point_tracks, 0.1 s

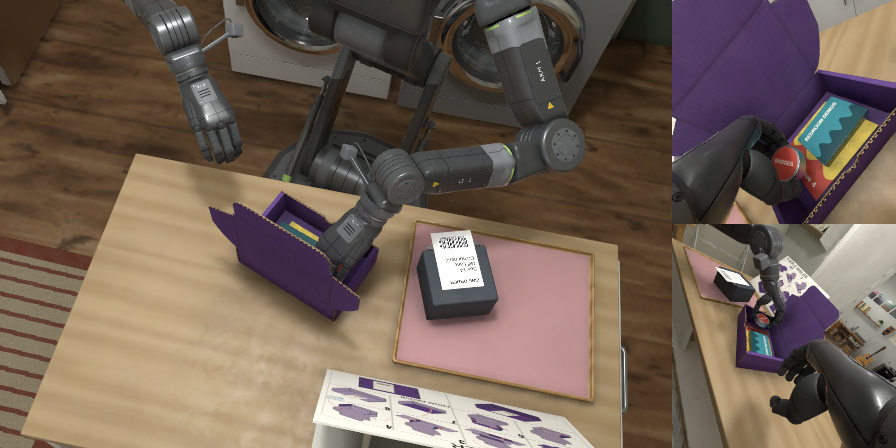R -200 -143 1242, 8 67 74, 49 62 -61, 30, tips 15 24 124, 21 69 125, 4 69 125, -12 70 122, -28 72 109. L -1 68 1223, -5 52 85, 78 -51 36, 47, tips 15 -13 125, 21 -75 126, 3 -75 126, -13 -69 122, -28 -88 110. Base. Camera 1988, 5 -48 -87
0: (212.9, 92.7, 1.153)
1: (221.6, 138.0, 1.257)
2: (232.0, 152.9, 1.226)
3: (0.015, 0.024, 0.124)
4: (0.021, 0.069, 0.125)
5: (0.004, 0.069, 0.125)
6: (-0.012, 0.070, 0.122)
7: (-0.028, 0.072, 0.109)
10: (338.2, 226.3, 1.121)
11: (348.8, 250.7, 1.235)
12: (320.0, 270.3, 1.211)
13: (0.015, -0.013, 0.125)
14: (0.021, -0.075, 0.126)
15: (0.003, -0.075, 0.126)
16: (-0.013, -0.069, 0.122)
17: (-0.028, -0.088, 0.110)
base: (0.000, 0.000, 0.000)

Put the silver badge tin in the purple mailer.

0: (213.0, 92.7, 1.153)
1: (221.6, 138.0, 1.257)
2: (232.0, 152.9, 1.226)
3: (0.015, 0.025, 0.124)
10: (337.2, 232.9, 1.142)
11: (344.5, 258.4, 1.254)
12: (322.4, 273.6, 1.235)
13: (0.016, -0.027, 0.122)
14: (0.020, -0.067, 0.124)
15: (0.004, -0.070, 0.124)
16: (-0.013, -0.070, 0.122)
17: (-0.028, -0.089, 0.110)
